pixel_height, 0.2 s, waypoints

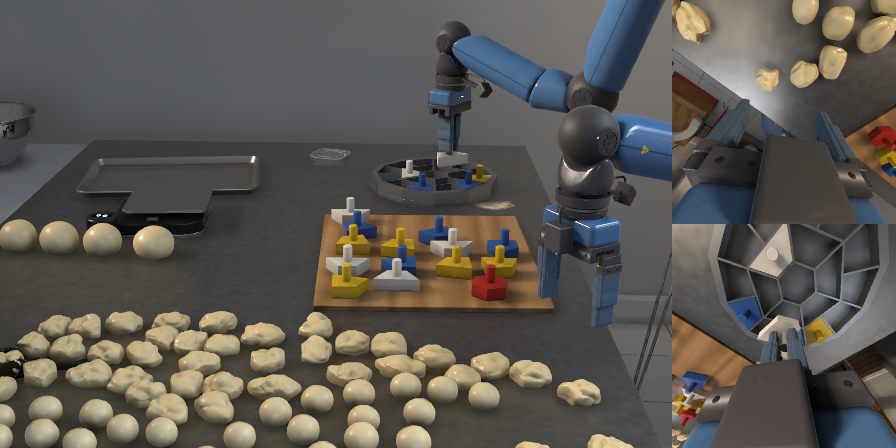R 239 534 2037, 0 100 -1, 59 1 81, 14. L 311 522 1190, 0 100 0, -47 0 88, 94. Base. Camera 644, 0 33 94, 100 0 0

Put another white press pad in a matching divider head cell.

R446151095500502500493 L574301122 B500500500
